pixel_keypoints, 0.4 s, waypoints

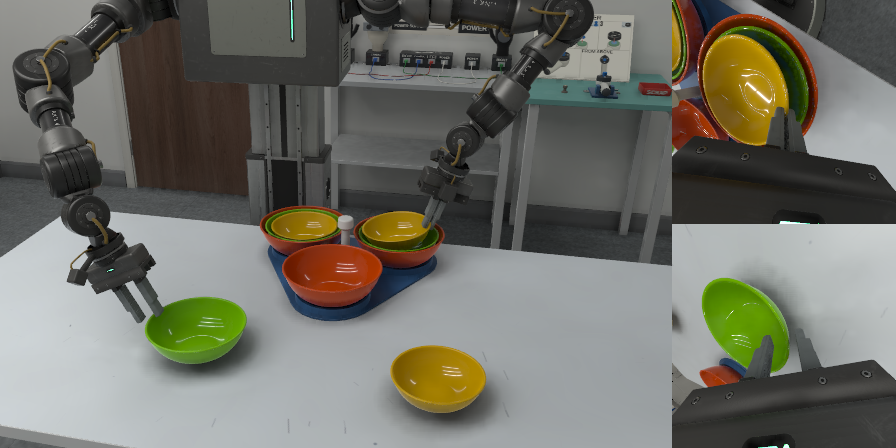R -344 161 1238, 43 85 31, -89 33 32, 32. L 209 -3 1531, -33 86 39, 94 28 18, 3. Base. Camera 739, 0 -91 -42

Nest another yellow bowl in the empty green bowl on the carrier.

R283560505326636506308645503 L612438506593509505587506506 B500500500
